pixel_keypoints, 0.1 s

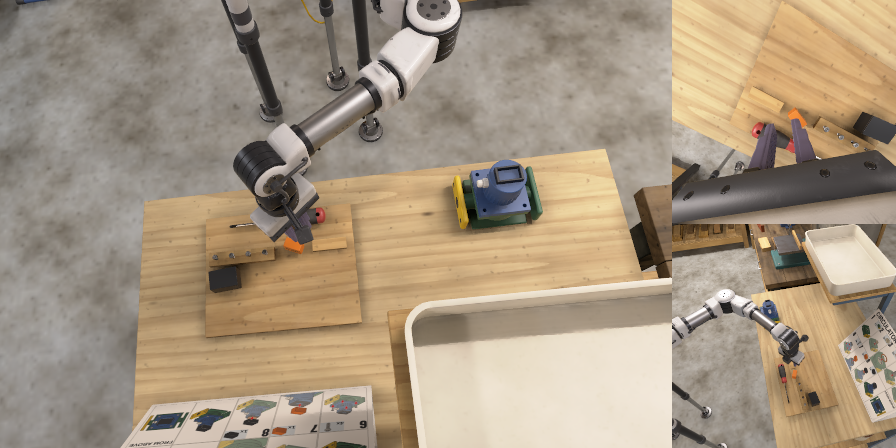R -69 10 946, 18 41 89, -69 70 -17, 22. Base. Camera 995, -9 -33 -94

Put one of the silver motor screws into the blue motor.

R423486516447511517432533517
